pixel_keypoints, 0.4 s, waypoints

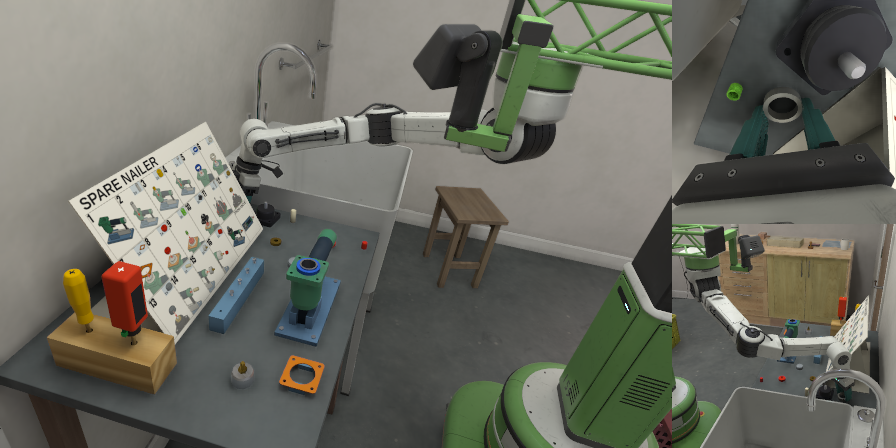R -282 -43 1233, -31 87 40, 52 50 -69, 44. Base. Camera 657, 11 -85 -52

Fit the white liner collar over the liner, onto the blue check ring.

R416379470401434466415445483 B500500500
